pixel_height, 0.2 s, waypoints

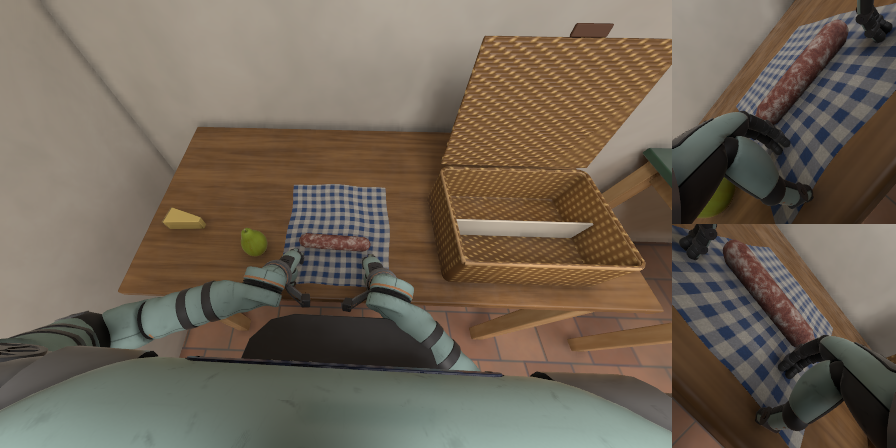R 83 638 221, 0 100 1, -3 -1 100, 48, tips 12 9 104, 18 70 105, 3 70 105. L -104 634 235, 2 100 1, -17 1 -99, 49, tips 12 -8 105, 18 -70 105, 3 -70 105. Base. Camera 651, 0 86 52, 100 0 0

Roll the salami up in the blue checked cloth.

R367278006500500501499t500500500i500500500m500500500 L296273005500500501499t501499500i500500500m500500500 B500499500
